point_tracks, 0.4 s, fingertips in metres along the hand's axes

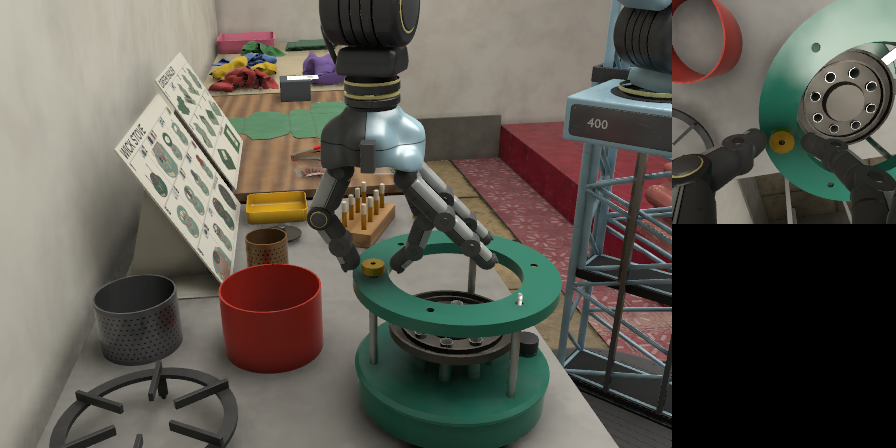R 45 34 766, 4 92 39, 99 2 -14, 34, tips 0 -30 176, 30 125 157, 0 28 178, -30 125 157. Base. Camera 540, -3 -92 -39
0: (372.2, 153.9, 0.719)
1: (351.0, 251.9, 0.770)
2: (397.1, 253.1, 0.762)
3 thumb: (0.000, -0.030, 0.176)
4 index: (0.030, 0.125, 0.157)
5 middle: (0.000, 0.028, 0.178)
6 ring: (-0.030, 0.125, 0.157)
base: (0.000, 0.000, 0.000)

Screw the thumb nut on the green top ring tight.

0: (373.0, 157.0, 0.720)
1: (356.6, 258.2, 0.762)
2: (390.8, 252.2, 0.774)
3 thumb: (0.000, -0.024, 0.176)
4 index: (0.030, 0.124, 0.158)
5 middle: (0.000, 0.021, 0.178)
